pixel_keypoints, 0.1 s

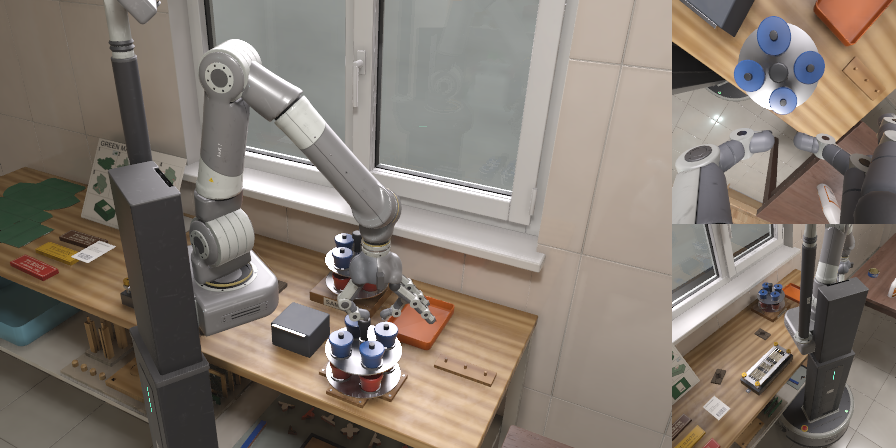R 87 210 1416, 2 88 48, 99 -6 9, 23, tips 0 -24 157, 30 120 161, 0 22 160, -30 120 161. Base. Camera 1098, 0 -88 -48

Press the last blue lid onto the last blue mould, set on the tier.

R540560485528629486550627486t500500501i500504497m500501500r500503497 B500500500
